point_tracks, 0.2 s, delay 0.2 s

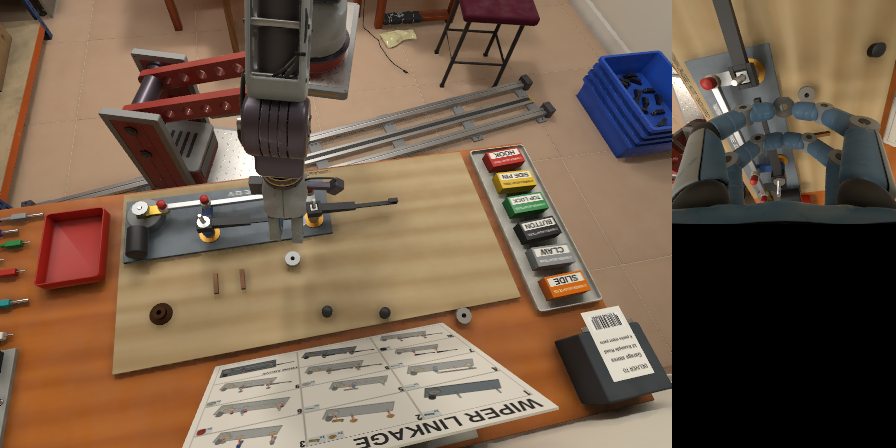R -85 -4 680, -6 46 89, 2 89 -46, 16, tips 19 -16 131, 18 16 131, -18 5 130, -18 -7 130. Base. Camera 1508, 5 -45 -89
0: (283.8, 184.5, 0.573)
1: (288.4, 212.2, 0.688)
2: (287.7, 229.6, 0.672)
3: (0.019, -0.016, 0.131)
4: (0.018, 0.016, 0.131)
5: (-0.018, 0.005, 0.130)
6: (-0.018, -0.007, 0.130)
base: (0.000, 0.000, 0.000)

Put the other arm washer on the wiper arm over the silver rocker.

0: (292.7, 168.2, 0.577)
1: (295.2, 201.5, 0.689)
2: (296.8, 211.4, 0.679)
3: (0.019, -0.011, 0.129)
4: (0.018, 0.009, 0.128)
5: (-0.018, 0.000, 0.128)
6: (-0.018, -0.001, 0.128)
